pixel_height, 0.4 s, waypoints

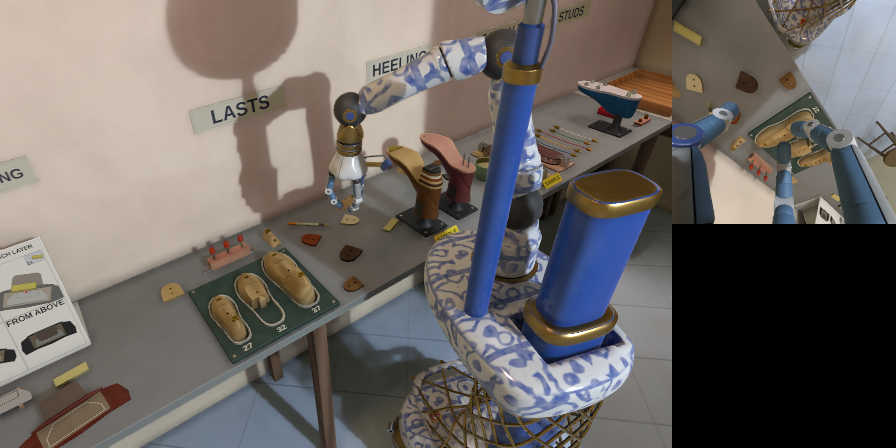R -1 643 954, -6 100 2, -52 -1 -85, 50, tips 0 -64 147, 15 9 146, -15 9 147. Base. Camera 922, -3 59 80, 100 5 0

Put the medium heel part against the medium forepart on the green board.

R380186279499548499501i500500500m500500500 B500500500
